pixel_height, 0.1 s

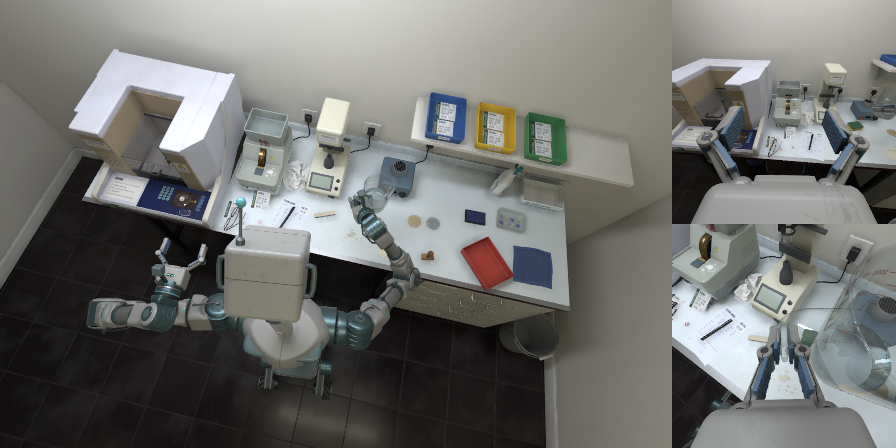R 134 1213 620, -28 56 78, 93 -5 36, 8. L -387 960 340, 14 7 99, 99 3 -14, 96. Base. Camera 1496, 5 92 39, 100 -5 0

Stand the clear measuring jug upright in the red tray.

R352199284500500498492 L185242536500500500500 B490461465
